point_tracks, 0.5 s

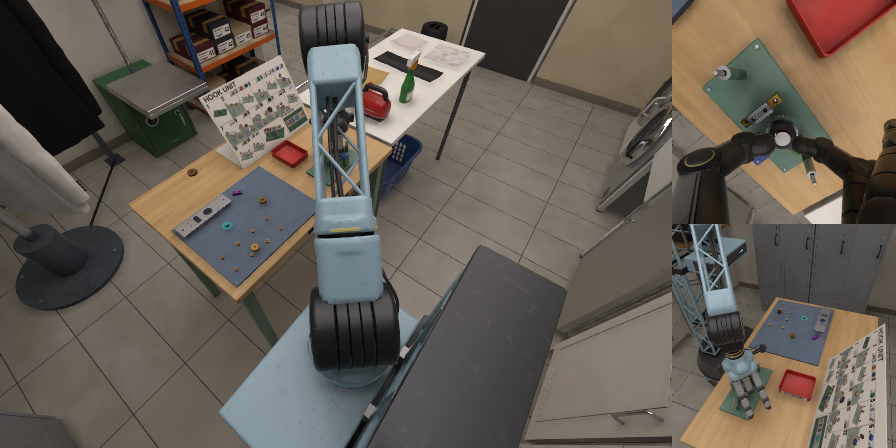R -2 -307 1212, -3 58 81, -20 -80 56, 19, tips 0 -22 158, 30 124 157, 0 20 160, -30 121 160. Base. Camera 863, 0 -59 -81
0: (335.4, 121.7, 1.115)
1: (335.5, 150.3, 1.201)
2: (333.5, 144.0, 1.223)
3: (0.000, -0.022, 0.158)
4: (0.030, 0.124, 0.157)
5: (0.000, 0.020, 0.160)
6: (-0.030, 0.121, 0.160)
base: (0.000, 0.000, 0.000)

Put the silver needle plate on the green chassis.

0: (316.2, 117.9, 1.053)
1: (319.0, 150.8, 1.131)
2: (314.7, 139.5, 1.169)
3: (0.000, -0.038, 0.159)
4: (0.030, 0.124, 0.158)
5: (0.000, 0.035, 0.161)
6: (-0.030, 0.126, 0.156)
